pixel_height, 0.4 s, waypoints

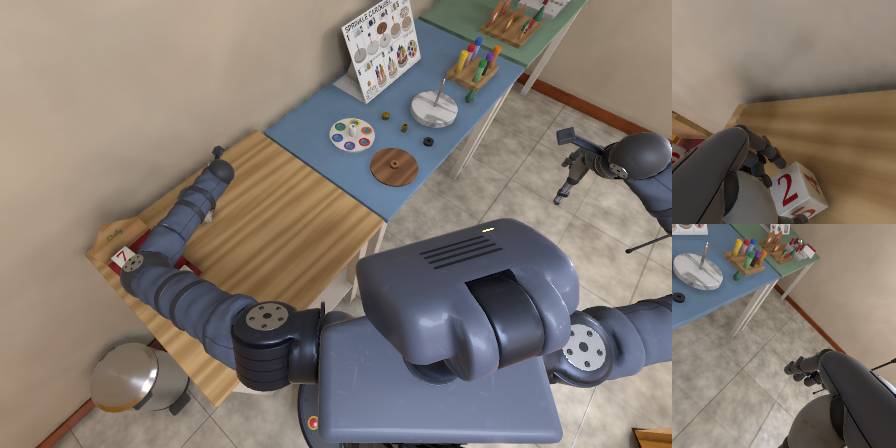R 527 578 438, 0 100 0, 51 0 86, 96, tips 15 -12 123, 21 106 124, 4 106 125, -13 107 122, -28 104 102. L -410 859 528, -7 100 0, 99 7 8, 35, tips 15 -13 124, 15 -81 125, 7 -43 73, -10 -40 65, -21 -39 59. Base. Camera 906, 1 87 49, 100 -2 0

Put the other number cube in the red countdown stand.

R563180328 L200210038500500500488t500492500i500509500m499500500r500500501l500500501 B500500500
